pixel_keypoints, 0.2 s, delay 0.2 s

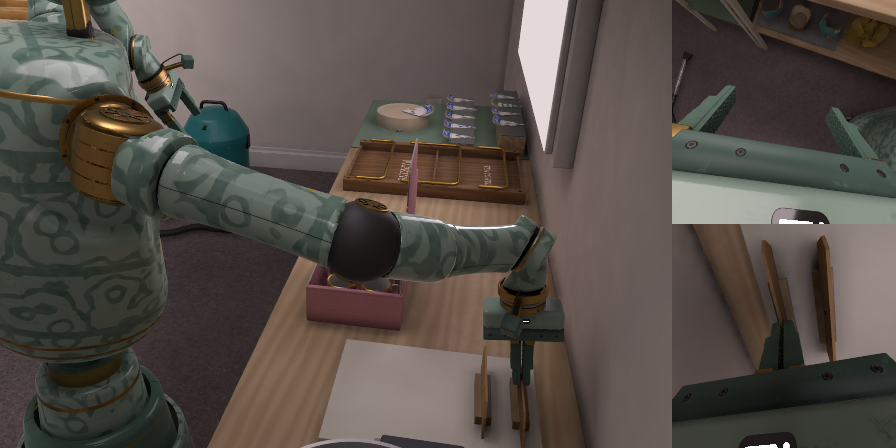R 278 227 991, 8 93 36, -98 1 21, 2. L -339 -232 1544, 45 65 62, 0 69 -72, 110. Base. Camera 726, 0 -89 -46

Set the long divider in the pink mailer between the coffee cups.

R682573479687683480675682479 L324292500 B500500500
